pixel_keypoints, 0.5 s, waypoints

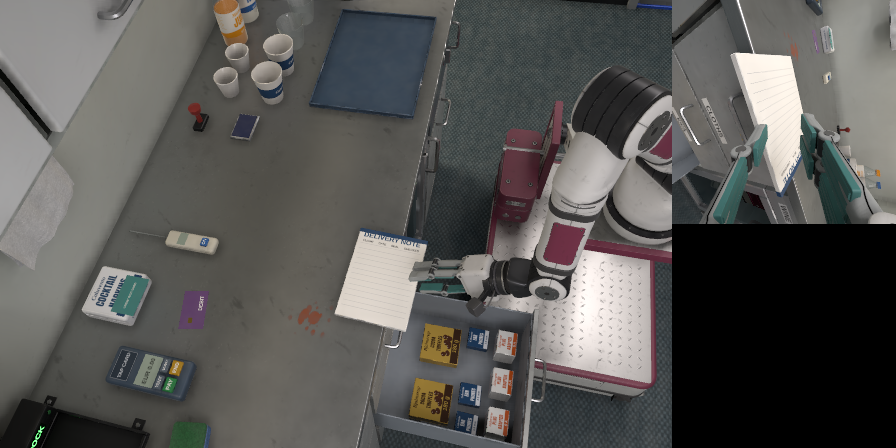R 178 112 1166, -81 8 59, -45 -73 -52, 37. Camera 2047, -10 -51 -86

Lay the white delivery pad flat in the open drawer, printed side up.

R654610554595604533595582512
